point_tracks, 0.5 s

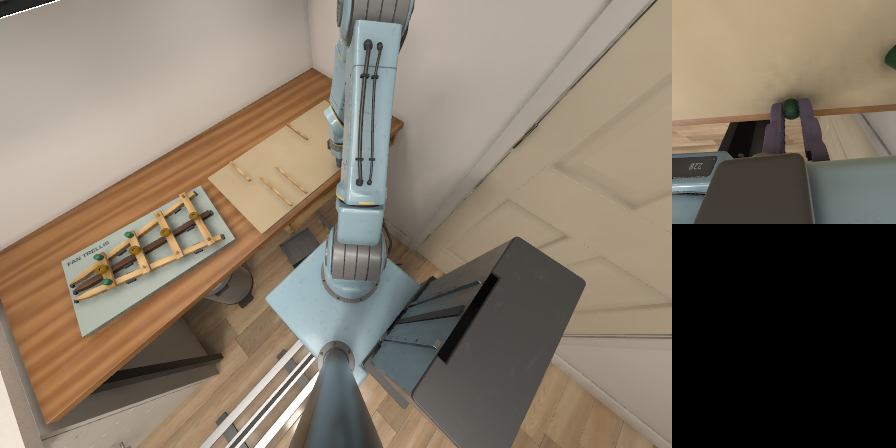R 14 -223 822, 1 43 90, 60 -72 34, 15. Base. Camera 1545, 0 -44 -90
0: (339.2, 136.7, 0.714)
1: (336.0, 165.3, 0.816)
2: (341.7, 159.2, 0.828)
base: (0.000, 0.000, 0.000)

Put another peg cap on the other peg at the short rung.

0: (338.7, 128.6, 0.684)
1: (336.7, 158.0, 0.789)
2: (340.0, 154.4, 0.796)
